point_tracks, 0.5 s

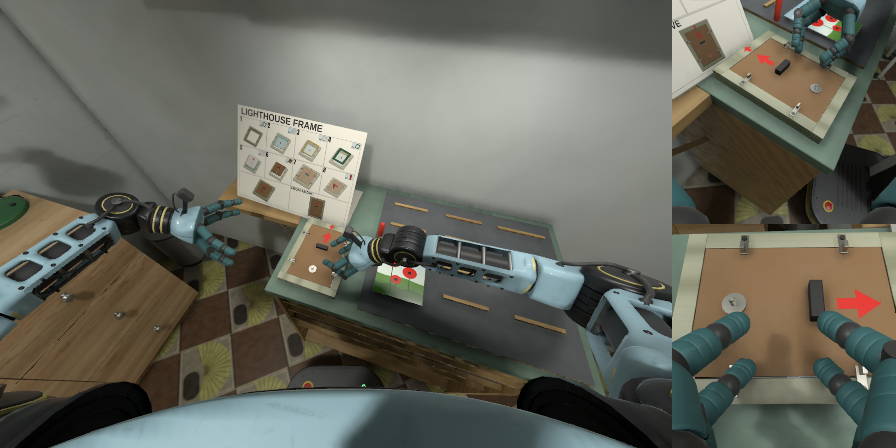R -2 90 622, -70 20 69, 34 -76 56, 42, tips 19 -29 131, 19 29 131, -19 29 131, -19 -29 131. L -239 15 551, 89 16 43, 22 68 -70, 112, tips 19 88 117, 19 -88 117, -19 -88 118, -19 87 118. Base. Camera 602, 0 -60 -80
0: (369.0, 250.7, 0.539)
1: (330.3, 265.2, 0.604)
2: (338.0, 246.3, 0.639)
3: (0.019, -0.029, 0.131)
4: (0.019, 0.029, 0.131)
5: (-0.019, 0.029, 0.131)
6: (-0.019, -0.029, 0.131)
10: (179.6, 221.3, 0.499)
11: (235.0, 249.7, 0.504)
12: (239.7, 211.9, 0.597)
13: (0.019, 0.088, 0.117)
14: (0.019, -0.088, 0.117)
15: (-0.019, -0.088, 0.118)
16: (-0.019, 0.087, 0.118)
base: (0.000, 0.000, 0.000)

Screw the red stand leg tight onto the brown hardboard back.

0: (369.9, 243.1, 0.530)
1: (330.5, 258.7, 0.595)
2: (338.3, 239.8, 0.630)
6: (-0.019, -0.030, 0.131)
10: (179.7, 221.2, 0.499)
11: (235.1, 249.7, 0.504)
12: (239.8, 211.8, 0.597)
13: (0.019, 0.089, 0.117)
14: (0.019, -0.089, 0.118)
15: (-0.019, -0.088, 0.117)
16: (-0.019, 0.089, 0.117)
